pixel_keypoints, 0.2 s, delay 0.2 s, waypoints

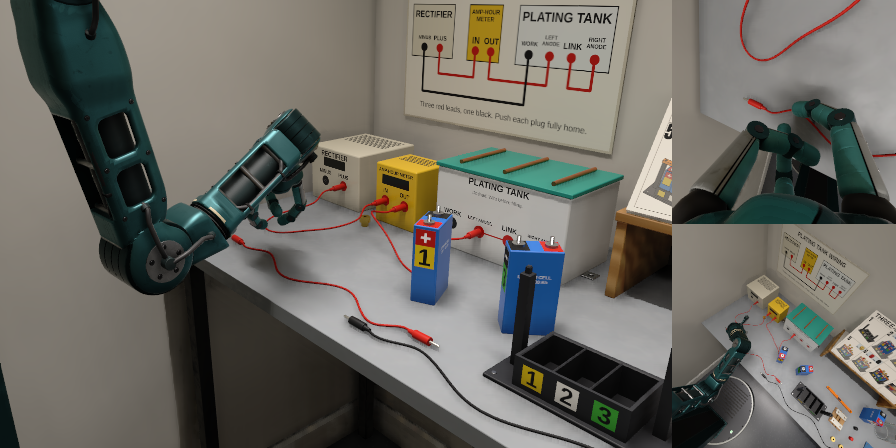R -116 -15 1075, -12 69 71, 37 70 -61, 30, tips 0 30 106, 17 10 152, -18 10 152. Base. Camera 437, 0 -94 -35

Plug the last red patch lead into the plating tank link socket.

R422424519404482512418514515t500500499i501500500m500500500 B501500500
